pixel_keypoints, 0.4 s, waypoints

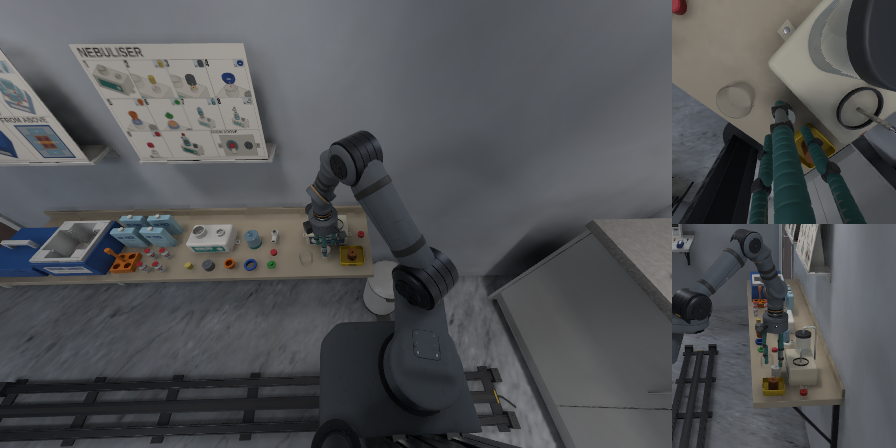R -43 89 908, 0 61 79, 0 -79 61, 56. Camera 841, 0 -61 -79

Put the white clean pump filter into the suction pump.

R487511528488547526489524525
